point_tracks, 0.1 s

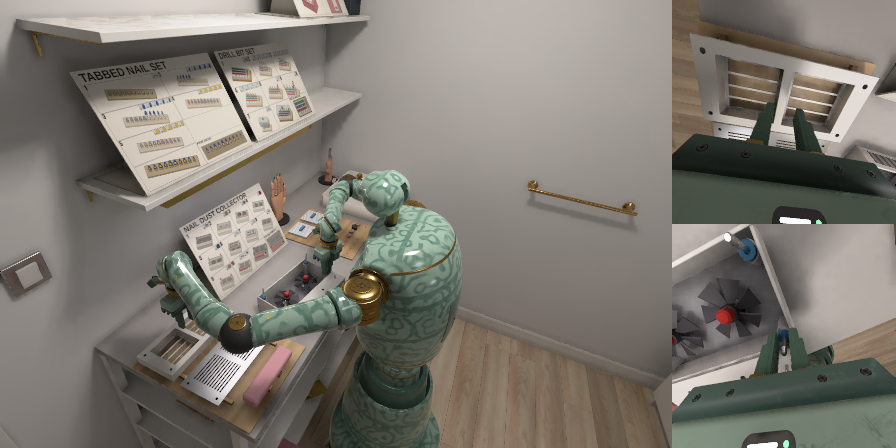R -36 177 1368, -7 84 55, 66 -37 65, 15. L -456 294 1087, -7 84 54, 44 -46 77, 28. Base. Camera 971, 7 -83 -55
0: (327.4, 244.0, 1.302)
1: (322.6, 271.2, 1.356)
2: (328.8, 267.0, 1.379)
10: (179.3, 290.2, 1.023)
11: (191.6, 314.0, 1.106)
12: (179.6, 324.5, 1.069)
base: (0.000, 0.000, 0.000)

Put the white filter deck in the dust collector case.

0: (327.5, 243.9, 1.302)
1: (324.0, 270.2, 1.361)
2: (327.5, 267.8, 1.374)
10: (179.8, 292.2, 1.027)
11: (192.1, 315.8, 1.110)
12: (180.2, 326.3, 1.073)
